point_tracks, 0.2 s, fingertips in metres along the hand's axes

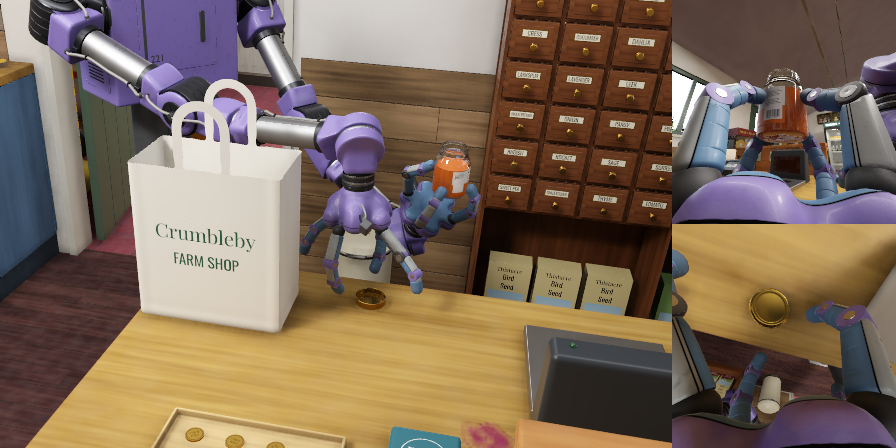R 42 97 1378, 0 92 38, -77 -24 59, 195, tips 0 -137 159, 55 0 182, 0 138 162, -55 0 182. L 232 -93 1452, 23 -48 -85, -85 -53 7, 71, tips 0 44 179, 46 -1 178, 0 -47 178, -43 -1 178. Camera 732, 4 -90 -44
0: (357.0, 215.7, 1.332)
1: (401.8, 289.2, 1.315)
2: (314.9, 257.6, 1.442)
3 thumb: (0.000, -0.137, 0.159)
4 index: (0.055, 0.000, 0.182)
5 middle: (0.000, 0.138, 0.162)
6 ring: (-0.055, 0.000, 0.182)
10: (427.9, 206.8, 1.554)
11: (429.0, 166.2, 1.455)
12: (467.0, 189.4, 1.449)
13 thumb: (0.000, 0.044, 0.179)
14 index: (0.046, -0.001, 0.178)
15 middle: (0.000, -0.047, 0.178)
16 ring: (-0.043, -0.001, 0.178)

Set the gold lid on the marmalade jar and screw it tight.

0: (362.2, 218.8, 1.325)
1: (400.6, 294.8, 1.276)
2: (331.9, 263.7, 1.445)
4 index: (0.051, 0.000, 0.179)
6 ring: (-0.051, 0.000, 0.179)
10: (428.0, 206.3, 1.553)
11: (432.1, 167.5, 1.454)
12: (464.0, 186.9, 1.449)
13 thumb: (0.002, 0.012, 0.164)
14 index: (0.000, 0.005, 0.151)
15 middle: (-0.001, -0.003, 0.157)
16 ring: (-0.009, -0.004, 0.163)
